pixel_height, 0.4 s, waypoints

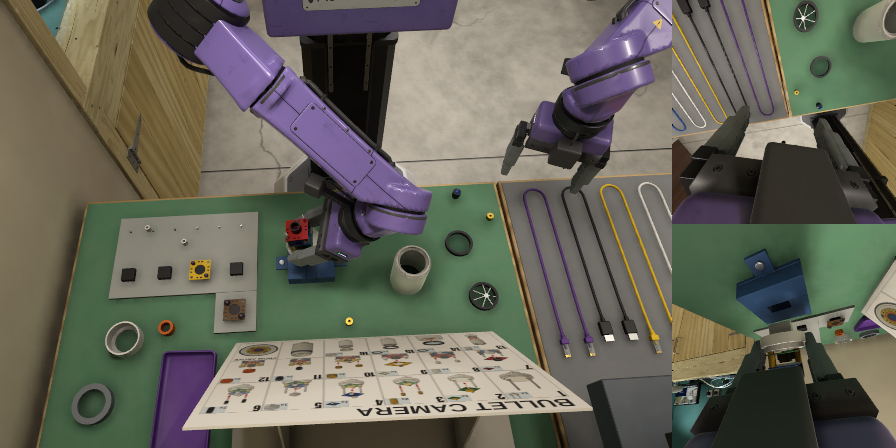R -56 715 344, -66 74 11, -14 2 -99, 57. L 314 622 413, 0 100 0, -94 0 33, 94. Base. Camera 796, 0 89 46, 100 0 0

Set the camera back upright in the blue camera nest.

R309244070500498519490 L541172174 B500500500
